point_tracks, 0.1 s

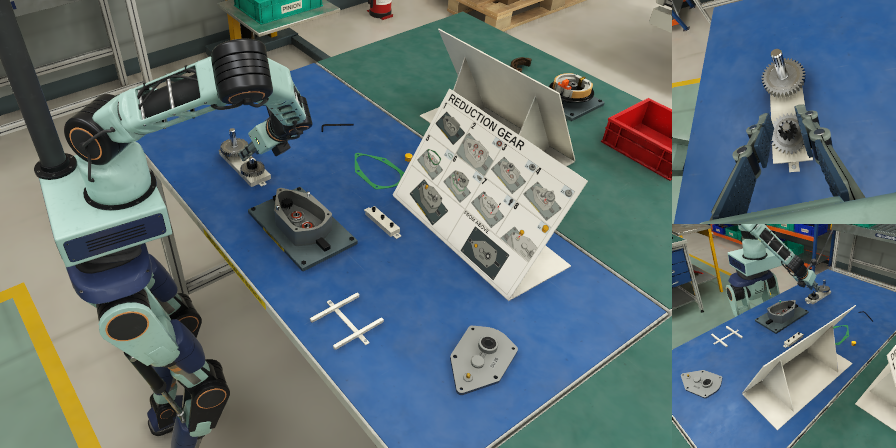R -217 -188 1665, -45 18 87, 75 -46 48, 33. Base. Camera 1057, -1 -74 -67
0: (267.8, 136.0, 1.560)
1: (242.6, 154.2, 1.652)
2: (259.1, 145.9, 1.678)
base: (0.000, 0.000, 0.000)

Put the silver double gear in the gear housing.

0: (268.0, 140.0, 1.568)
1: (243.9, 157.6, 1.661)
2: (258.7, 150.0, 1.684)
